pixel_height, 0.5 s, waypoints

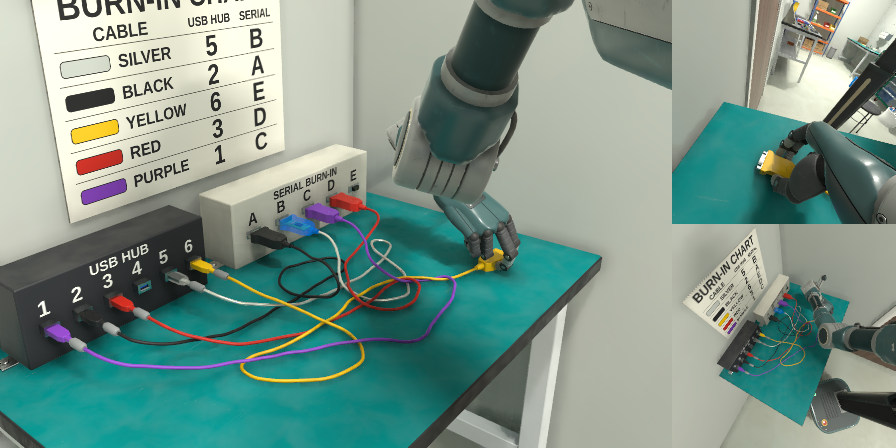R 242 469 955, 25 95 19, 60 1 -80, 25, tips 15 27 124, 24 68 126, 7 67 125, -10 40 60, -21 40 55. Base. Camera 486, 0 40 92, 100 0 0

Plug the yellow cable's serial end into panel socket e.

R480227057500476500485t502514496i499492498m499494498r500501497l500501497 B500500500
